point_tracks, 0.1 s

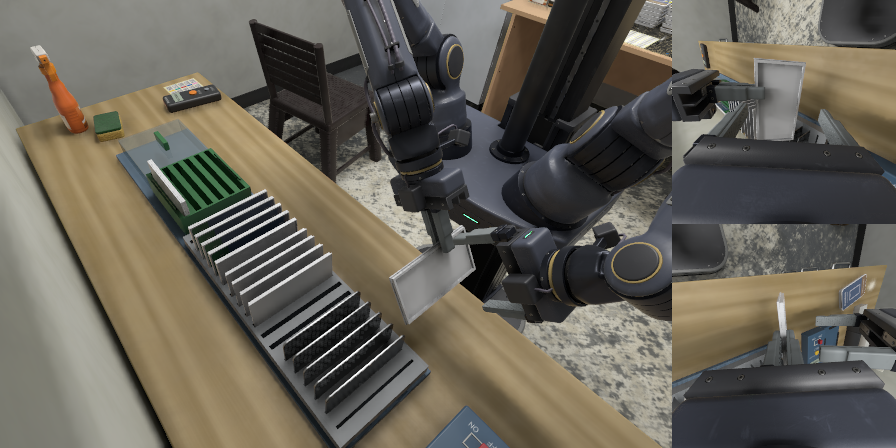R 172 31 636, 34 88 32, 54 9 -83, 7. L 210 73 586, -47 9 88, 44 89 14, 103. Base. Camera 1449, 2 -68 -73
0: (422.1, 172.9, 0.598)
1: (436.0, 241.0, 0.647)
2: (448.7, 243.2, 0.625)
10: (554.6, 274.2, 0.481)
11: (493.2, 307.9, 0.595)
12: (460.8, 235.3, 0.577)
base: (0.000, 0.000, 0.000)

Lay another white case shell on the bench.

0: (422.9, 173.3, 0.617)
1: (447.2, 241.3, 0.647)
2: (456.4, 241.2, 0.629)
10: (544.7, 274.7, 0.490)
11: (486.3, 307.9, 0.605)
12: (454.1, 236.5, 0.587)
